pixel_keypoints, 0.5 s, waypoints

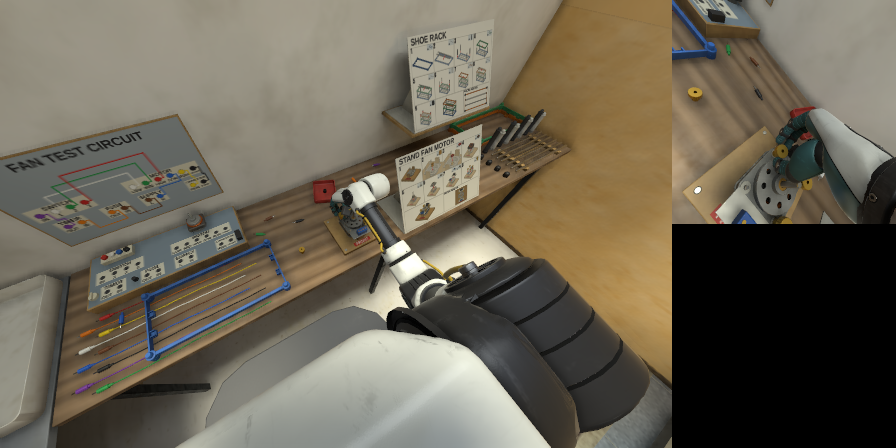R 20 -36 832, 1 58 81, -76 -53 38, 20, tips 14 30 124, 24 66 126, 6 64 125, -10 41 57, -22 41 52. Base. Head -29 55. Camera 1553, 0 -57 -82

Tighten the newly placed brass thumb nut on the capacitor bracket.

R505451502511480518498486487t500498500i500502500m500501500r500500501l500500500 B500500500
